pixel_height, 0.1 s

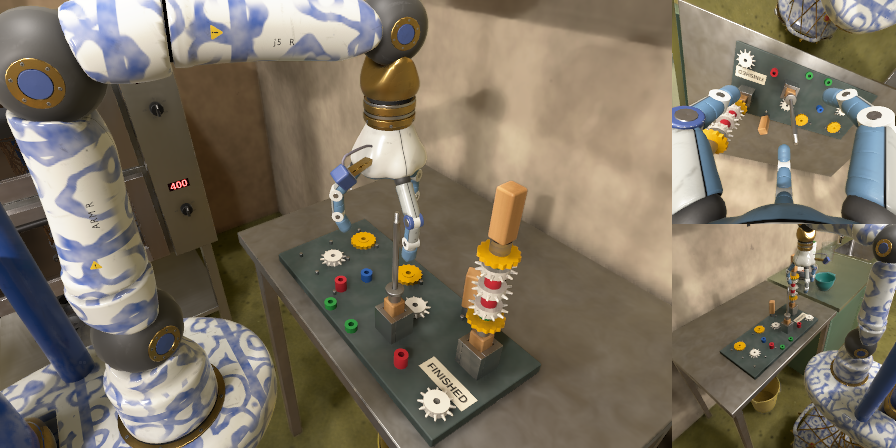R 49 359 493, -1 100 -1, -36 0 93, 100, tips 0 -62 147, 48 28 147, -48 28 147. Base. Camera 661, -3 58 81, 100 5 0

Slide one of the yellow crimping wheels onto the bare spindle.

R395227268501510499484t500508500i493496500m507496500 B500500500
